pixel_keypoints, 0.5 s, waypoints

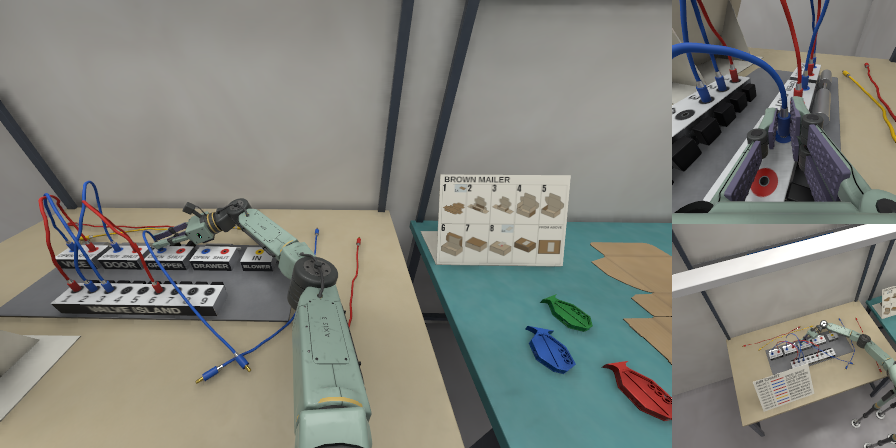R -517 52 693, -93 35 -9, -28 -55 79, 14. Base. Camera 517, 0 -82 -57

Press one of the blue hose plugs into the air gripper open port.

R368514520329539531331534515 B500500500
